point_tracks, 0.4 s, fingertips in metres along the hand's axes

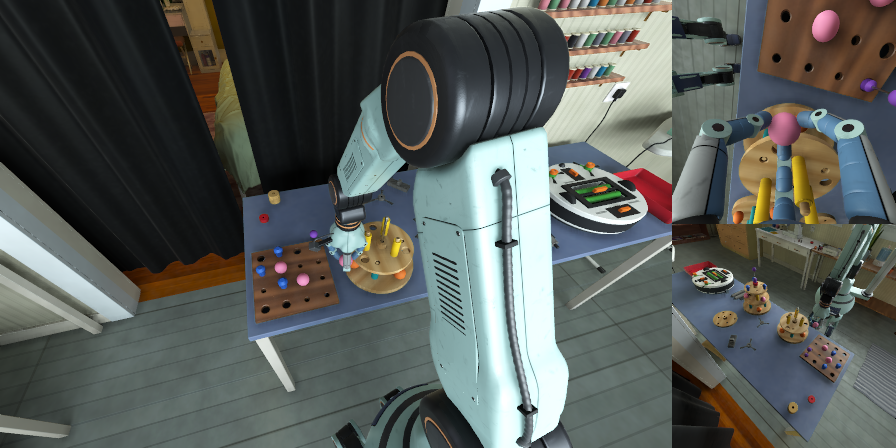R 27 97 739, -1 67 74, 1 -74 67, 33, tips 0 -24 146, 21 13 146, -21 13 146. Base. Camera 745, 0 -67 -74
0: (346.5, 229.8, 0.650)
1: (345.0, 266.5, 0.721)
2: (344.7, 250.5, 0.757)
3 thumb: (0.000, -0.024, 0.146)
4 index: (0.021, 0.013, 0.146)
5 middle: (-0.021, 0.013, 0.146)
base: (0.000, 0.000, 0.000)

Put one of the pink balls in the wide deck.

0: (368.2, 219.9, 0.660)
1: (364.2, 254.9, 0.736)
2: (364.3, 243.9, 0.761)
3 thumb: (0.000, -0.013, 0.142)
4 index: (0.009, 0.006, 0.140)
5 middle: (-0.009, 0.005, 0.141)
